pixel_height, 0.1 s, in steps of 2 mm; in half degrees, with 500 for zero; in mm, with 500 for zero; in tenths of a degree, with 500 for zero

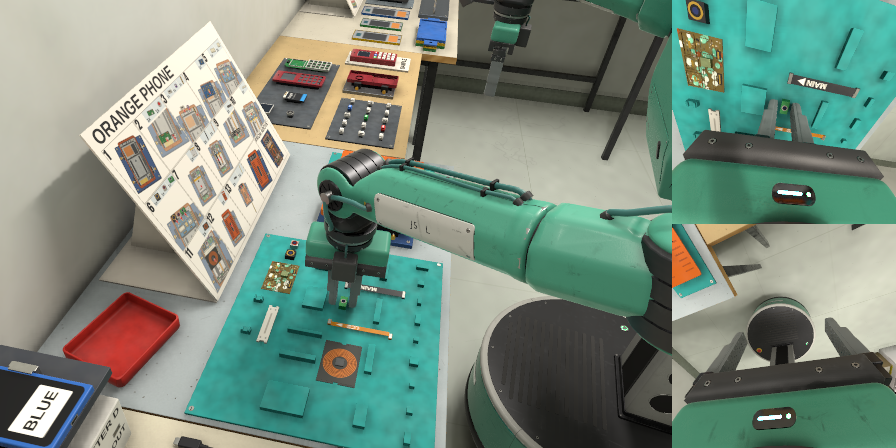R 353 447 1027, 0 100 0, 34 0 94, 110. L 43 584 529, 0 100 1, 99 0 -15, 19. Base. Camera 1406, 4 64 77, 100 -6 0

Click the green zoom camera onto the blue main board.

R493077479500500500500 L343295411500500501481 B500500500
